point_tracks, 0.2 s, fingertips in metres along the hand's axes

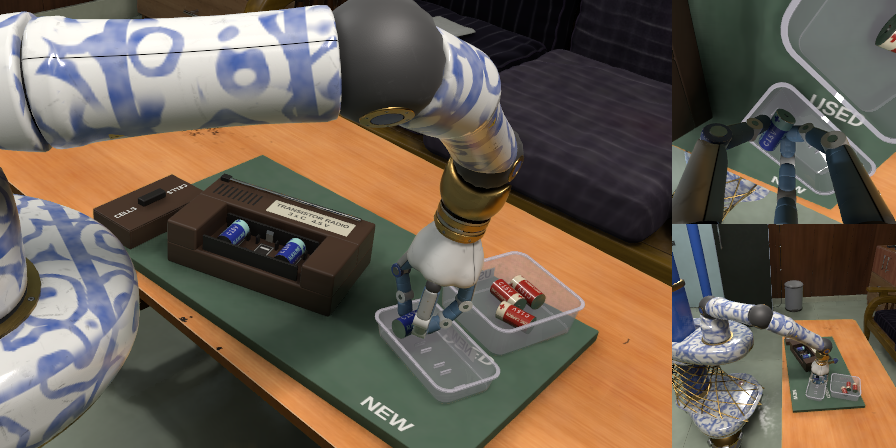R 104 120 1090, -23 78 59, 61 58 -53, 14, tips 0 -26 147, 5 9 144, -5 9 144. Base. Camera 1164, 10 -84 -53
0: (449.4, 246.2, 1.019)
1: (410.5, 311.4, 1.099)
2: (429.1, 329.4, 1.080)
3 thumb: (0.000, -0.026, 0.147)
4 index: (0.005, 0.009, 0.144)
5 middle: (-0.005, 0.009, 0.144)
base: (0.000, 0.000, 0.000)

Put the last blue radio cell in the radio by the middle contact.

0: (447.8, 215.5, 0.999)
1: (414.4, 288.0, 1.076)
2: (426.4, 297.7, 1.066)
3 thumb: (0.000, -0.003, 0.137)
4 index: (-0.010, -0.006, 0.131)
5 middle: (0.010, -0.006, 0.131)
